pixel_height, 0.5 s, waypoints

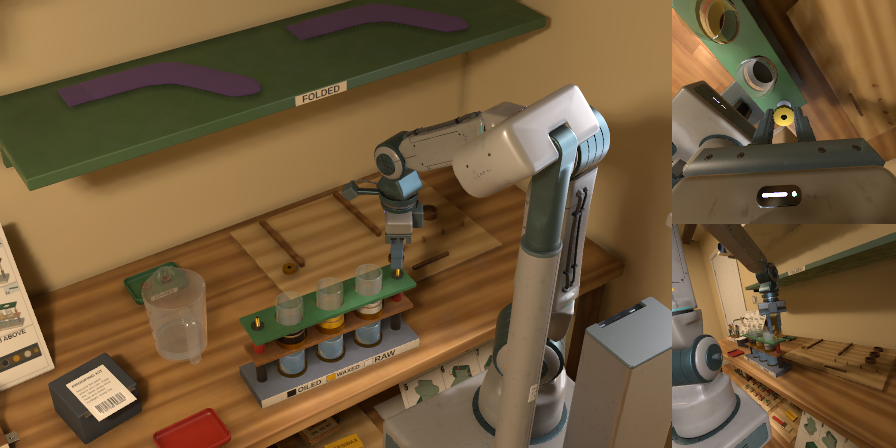R 99 1125 1396, 0 100 0, 2 0 100, 27. Base. Camera 1328, -1 60 80, 100 1 0

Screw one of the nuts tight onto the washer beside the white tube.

R397260191500500500490 B500500500
